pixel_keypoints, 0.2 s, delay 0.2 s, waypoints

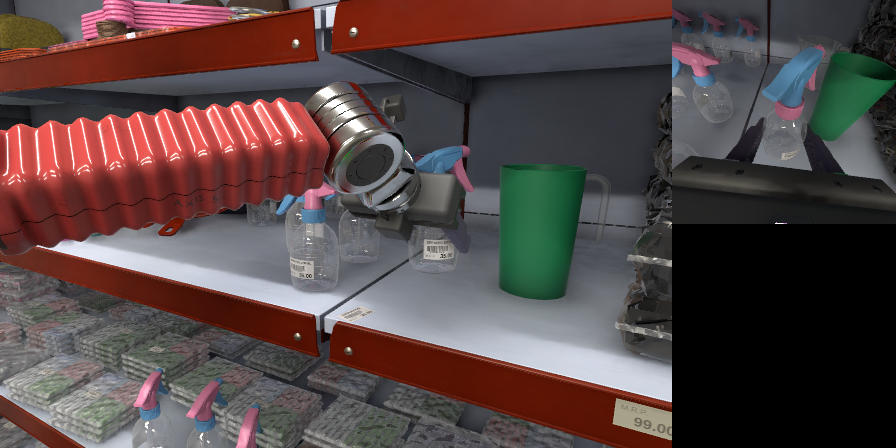R 140 20 624, 46 35 81, 84 12 -53, 65. Camera 227, -1 -98 -21

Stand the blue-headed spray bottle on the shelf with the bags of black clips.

R558493424576538429631556410
